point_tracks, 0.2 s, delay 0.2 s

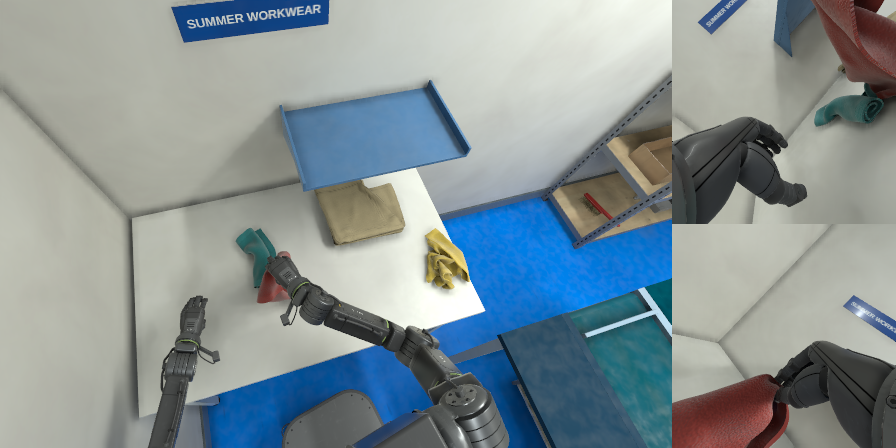R -183 128 991, -43 -3 90, -52 -81 -27, 3, tips 9 34 105, 18 48 107, 3 51 108, -11 40 102, -23 42 92. L -406 268 1068, -15 -1 99, -3 100 1, 51, tips 13 -9 105, 18 -72 105, 3 -73 105, -10 -73 102, -24 -74 92. Base. Camera 1214, 6 -47 -88
0: (283.1, 274.8, 0.882)
1: (273.1, 271.2, 0.994)
2: (268.5, 264.8, 0.987)
3: (0.009, 0.034, 0.105)
4: (0.018, 0.048, 0.107)
5: (0.003, 0.051, 0.108)
6: (-0.011, 0.040, 0.102)
7: (-0.023, 0.042, 0.092)
10: (192.5, 322.1, 0.949)
11: (202.3, 322.2, 1.068)
12: (203.0, 299.0, 1.067)
13: (0.013, -0.009, 0.105)
14: (0.018, -0.072, 0.105)
15: (0.003, -0.073, 0.105)
16: (-0.010, -0.073, 0.102)
17: (-0.024, -0.074, 0.092)
base: (0.000, 0.000, 0.000)

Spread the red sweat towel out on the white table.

0: (278.8, 274.5, 0.874)
1: (268.7, 269.8, 0.985)
2: (264.8, 264.2, 0.979)
3: (0.015, 0.055, 0.096)
4: (0.017, 0.036, 0.102)
5: (0.004, 0.041, 0.103)
7: (-0.023, 0.041, 0.092)
10: (201.8, 338.2, 0.930)
11: (214.8, 324.5, 1.055)
12: (213.8, 303.2, 1.034)
13: (0.013, -0.007, 0.105)
15: (0.003, -0.072, 0.105)
17: (-0.023, -0.074, 0.092)
